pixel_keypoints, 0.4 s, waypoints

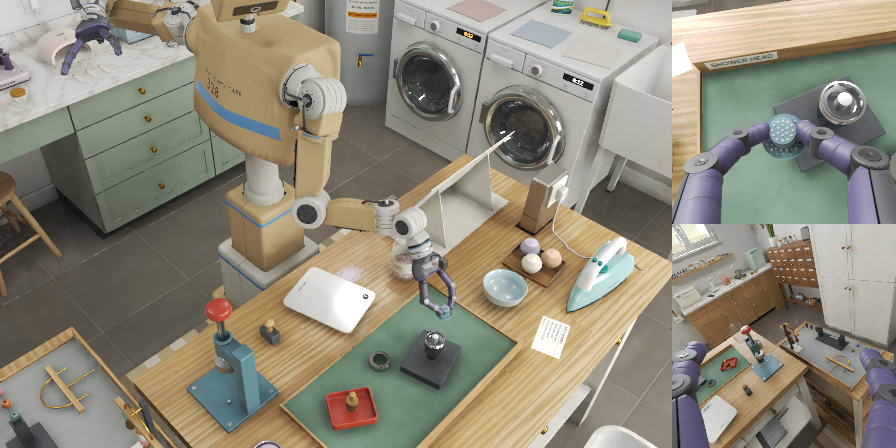R -601 -401 1581, 16 84 -52, -94 29 16, 126, tips 0 -74 146, 0 74 147. L 275 212 1637, 39 91 13, -79 40 -45, 18, tips 0 17 145, 0 -18 146. Base. Camera 1392, 2 -74 -67

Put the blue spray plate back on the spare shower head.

R258206500282241500230270500 L585579463596649467604644462t500489496i500516494 B500500500
